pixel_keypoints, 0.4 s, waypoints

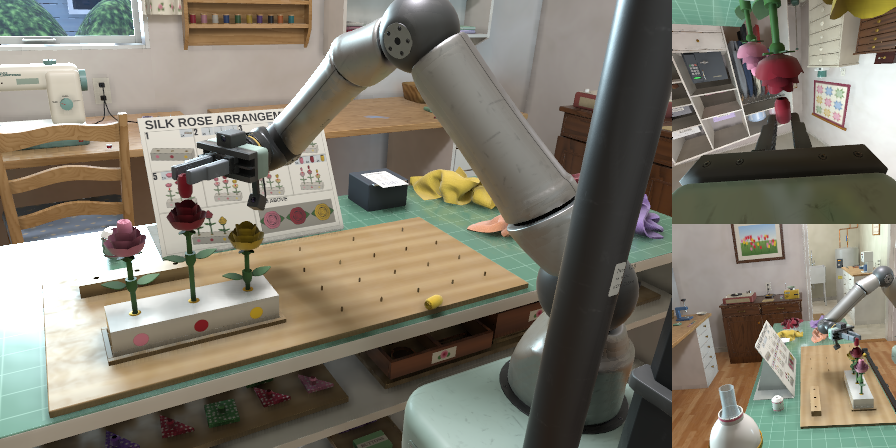R -217 -73 810, -55 31 -78, 84 24 -49, 20. Camera 526, 3 -92 -39

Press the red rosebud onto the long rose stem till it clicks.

R408410504344434504361441506
